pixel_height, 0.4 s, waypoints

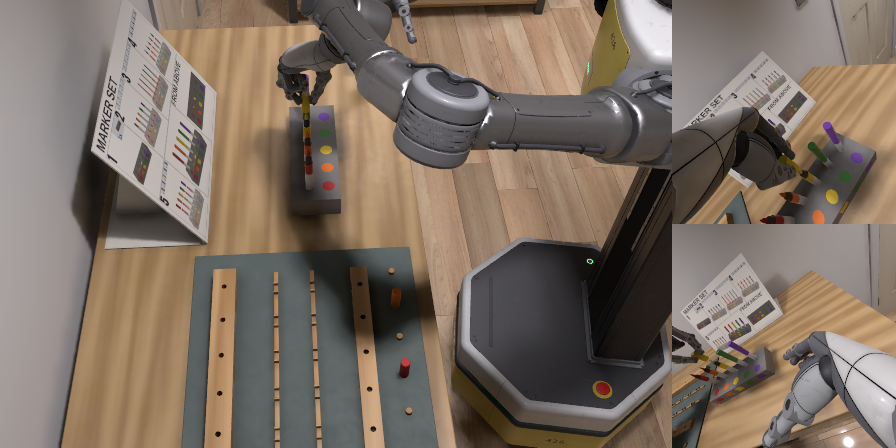R 100 1005 1289, -10 43 -90, -88 38 28, 104, tips 9 -10 133, 25 112 135, 6 113 135, -11 113 131. L -56 953 1058, -1 100 0, 95 1 -32, 7, tips 16 -38 134, 25 -59 136, 7 -62 135, -12 -47 60. Base. Camera 1145, 0 78 62, 100 0 0

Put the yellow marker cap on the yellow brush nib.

R383039139500500500500i500500500m500500500r500500500 L305096192500500500493t499489497i499506498m499505497r500500500 B500500500
